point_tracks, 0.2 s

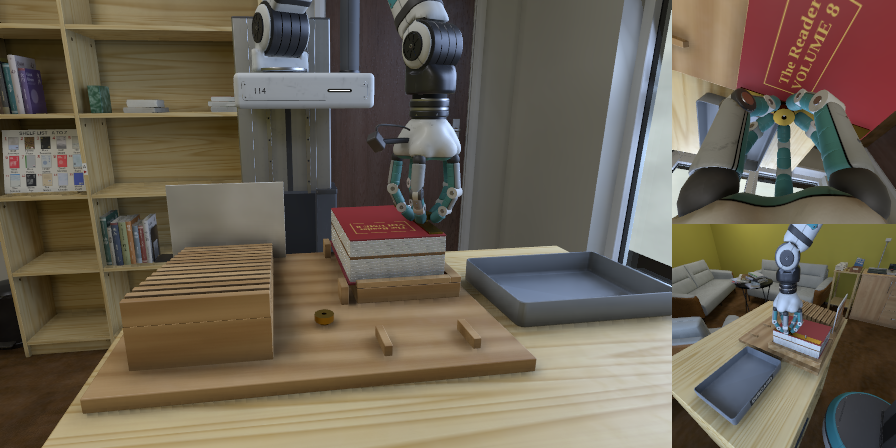R 144 -20 712, 1 96 26, 42 -24 87, 26, tips 0 -21 146, 19 -8 147, 13 16 147, -13 17 145, -20 -6 147. Base. Camera 303, -1 -96 -26
0: (426.6, 136.4, 0.680)
1: (419.5, 214.0, 0.692)
2: (426.4, 207.8, 0.732)
3: (0.000, -0.021, 0.146)
4: (0.019, -0.008, 0.147)
5: (0.013, 0.016, 0.147)
6: (-0.013, 0.017, 0.145)
7: (-0.020, -0.006, 0.147)
base: (0.000, 0.000, 0.000)

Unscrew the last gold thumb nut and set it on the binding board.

0: (426.8, 136.5, 0.680)
1: (412.7, 213.4, 0.696)
2: (433.4, 208.6, 0.727)
3: (0.000, -0.024, 0.145)
4: (0.023, -0.009, 0.146)
5: (0.014, 0.019, 0.146)
6: (-0.014, 0.019, 0.146)
7: (-0.022, -0.007, 0.146)
